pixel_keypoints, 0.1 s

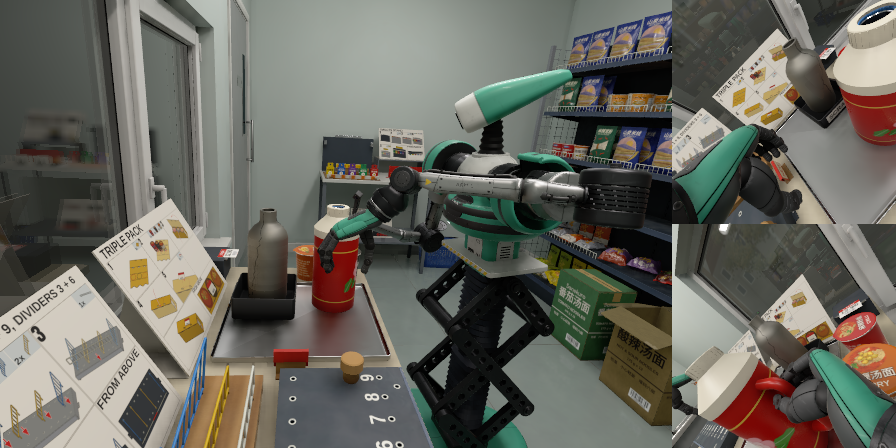R -6 51 1110, 8 41 -91, -99 -3 -10, 4, tips 15 38 124, 21 57 126, 4 56 125, -13 57 122, -27 58 109. L 25 89 808, -6 96 28, 98 10 -14, 57, tips 15 -11 124, 21 -83 125, 4 -83 125, -12 -84 122, -28 -85 109. Base. Camera 519, 6 -96 -28

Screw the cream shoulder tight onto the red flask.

R494499500502524501491524500t500500500i500500500m500500500r500500500l500500500 L516507450529594449496587454t501500500i500500500m500499500r500500500l500501500 B500500500
